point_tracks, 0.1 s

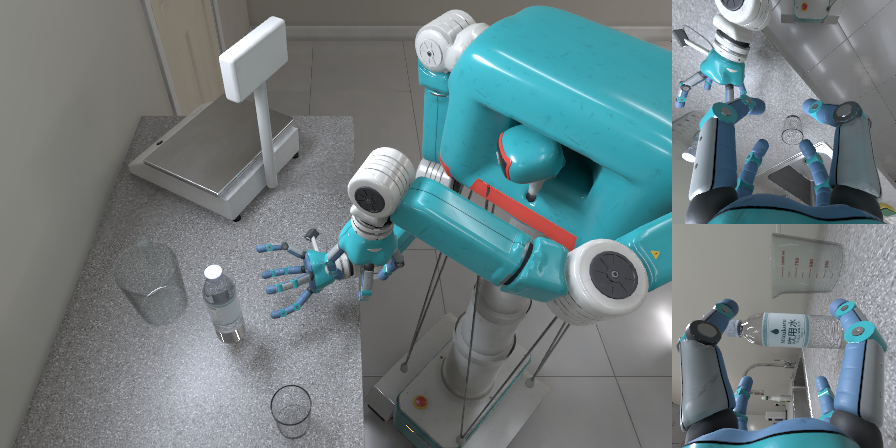R -128 111 1003, -96 21 -17, 19 97 15, 117, tips 0 -65 123, 65 0 123, 0 65 123, -65 0 123. L 40 79 830, -8 62 78, 100 3 8, 56, tips 0 35 123, 34 0 123, 0 -34 123, -35 0 123. Camera 1861, 0 -65 -76
0: (328.5, 266.5, 1.023)
1: (261.0, 246.3, 0.993)
2: (275.8, 314.4, 1.013)
3: (0.000, -0.065, 0.123)
4: (0.065, 0.000, 0.123)
5: (0.000, 0.065, 0.123)
6: (-0.065, 0.000, 0.123)
10: (370.5, 226.5, 0.737)
11: (383.6, 273.2, 0.833)
12: (336.6, 272.2, 0.827)
13: (0.000, 0.035, 0.123)
14: (0.034, 0.000, 0.123)
15: (0.000, -0.034, 0.123)
16: (-0.035, 0.000, 0.123)

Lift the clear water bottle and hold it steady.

0: (329.4, 273.7, 1.021)
1: (261.1, 254.2, 0.998)
2: (277.5, 322.6, 1.012)
3: (0.000, -0.066, 0.124)
4: (0.066, 0.000, 0.123)
5: (0.000, 0.066, 0.123)
6: (-0.066, 0.000, 0.123)
10: (366.8, 220.5, 0.747)
11: (381.8, 270.1, 0.839)
12: (335.0, 268.8, 0.835)
13: (0.000, 0.034, 0.123)
14: (0.035, 0.000, 0.124)
15: (0.000, -0.035, 0.124)
16: (-0.034, 0.000, 0.124)
